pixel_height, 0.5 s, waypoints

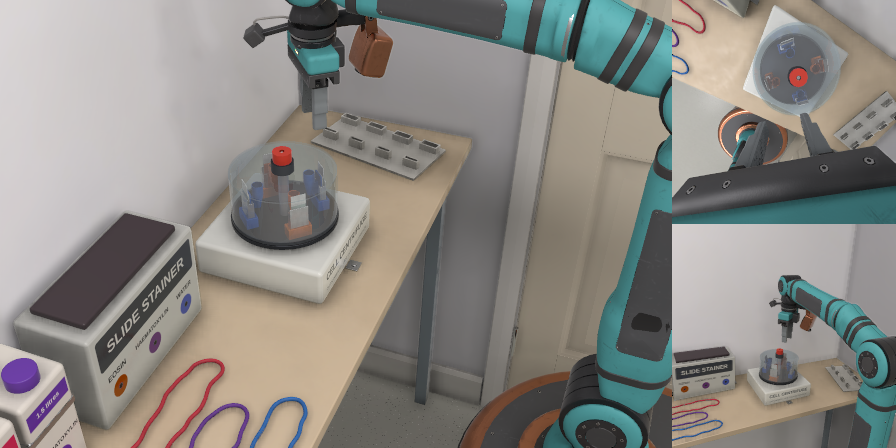R -37 656 1153, 0 100 0, -32 0 95, 45. Camera 943, 0 60 80, 100 0 0

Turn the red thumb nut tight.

R320111291500500499500
